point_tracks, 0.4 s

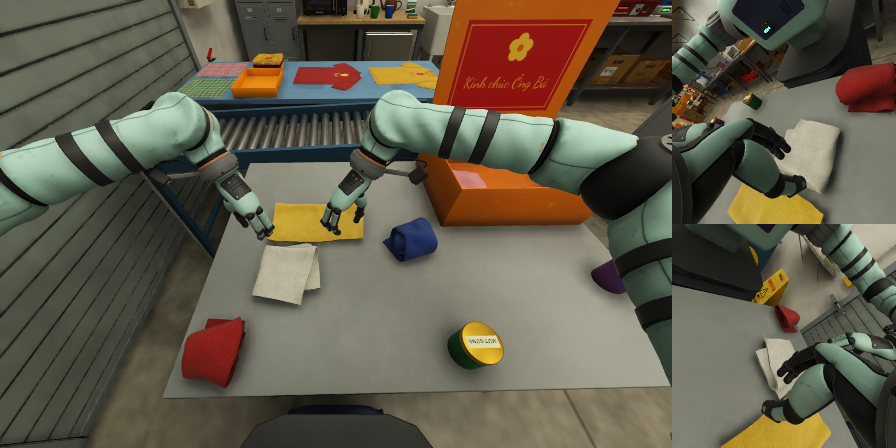R 22 0 459, 5 62 79, -85 44 -29, 35, tips 13 15 104, 18 63 105, 3 63 105. L -166 9 451, -5 61 79, -83 -46 31, 34, tips 13 -16 105, 18 -63 105, 3 -63 106. Base. Head 0 36. Camera 475, 0 -64 -77
0: (344.8, 177.6, 0.365)
1: (356.6, 217.5, 0.467)
2: (334.2, 229.1, 0.451)
3: (0.013, 0.015, 0.104)
4: (0.018, 0.063, 0.105)
5: (0.003, 0.063, 0.105)
10: (233.6, 182.3, 0.356)
11: (242.6, 221.4, 0.459)
12: (261.9, 234.2, 0.442)
13: (0.013, -0.016, 0.105)
14: (0.018, -0.063, 0.105)
15: (0.003, -0.063, 0.106)
base: (0.000, 0.000, 0.000)
head: (0.001, 0.621)

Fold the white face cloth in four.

0: (335.6, 191.4, 0.348)
1: (349.6, 225.6, 0.454)
2: (332.8, 238.6, 0.441)
3: (0.013, 0.024, 0.103)
4: (0.018, 0.056, 0.104)
5: (0.003, 0.059, 0.104)
10: (234.8, 184.5, 0.362)
11: (247.1, 225.5, 0.461)
12: (259.3, 232.7, 0.451)
13: (0.013, -0.029, 0.103)
14: (0.018, -0.052, 0.105)
15: (0.004, -0.053, 0.106)
